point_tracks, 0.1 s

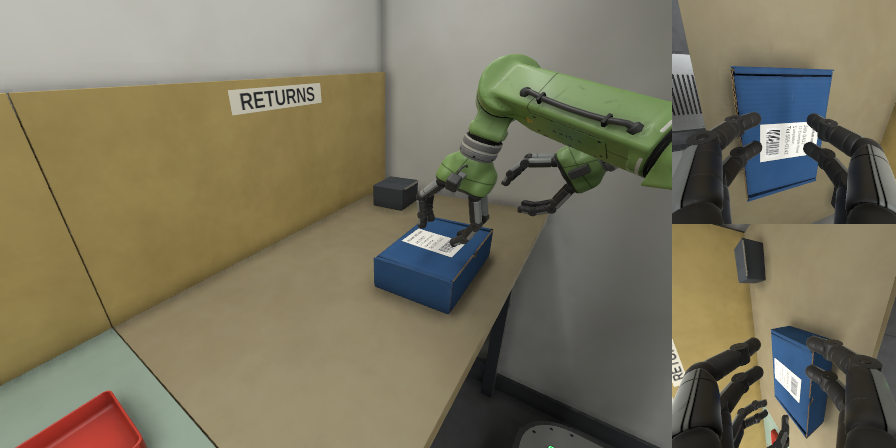R 396 -69 697, -60 35 72, 50 86 1, 49, tips 18 -33 147, 18 33 147, -18 33 147, -18 -33 147. L 203 6 613, -18 80 58, -76 -49 43, 50, tips 19 32 147, 18 -33 147, -18 -33 147, -18 31 146. Base. Camera 1207, -7 -91 -41
0: (581.2, 164.8, 0.611)
1: (509.4, 177.3, 0.697)
2: (525.4, 205.0, 0.697)
3: (0.018, -0.033, 0.147)
4: (0.018, 0.033, 0.147)
5: (-0.018, 0.033, 0.147)
6: (-0.018, -0.033, 0.147)
10: (467.9, 169.9, 0.544)
11: (425.5, 217.3, 0.628)
12: (458.4, 235.1, 0.598)
13: (0.019, 0.032, 0.147)
14: (0.018, -0.033, 0.147)
15: (-0.018, -0.033, 0.147)
16: (-0.018, 0.031, 0.146)
base: (0.000, 0.000, 0.000)

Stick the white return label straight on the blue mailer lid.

0: (581.2, 164.8, 0.611)
1: (509.4, 177.4, 0.697)
2: (525.4, 205.1, 0.697)
10: (455.3, 163.2, 0.508)
11: (411.8, 214.5, 0.591)
12: (446.3, 233.4, 0.561)
13: (0.019, 0.033, 0.147)
15: (-0.018, -0.034, 0.146)
16: (-0.018, 0.033, 0.146)
